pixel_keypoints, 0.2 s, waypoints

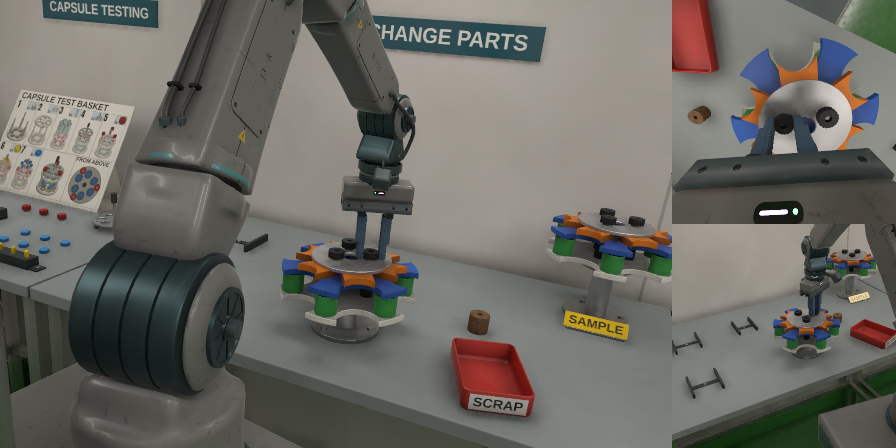R 58 45 953, -8 95 31, -100 -6 -7, 25. Base. Camera 476, 8 -95 -30

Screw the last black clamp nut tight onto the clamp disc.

R540438501550544499516540500
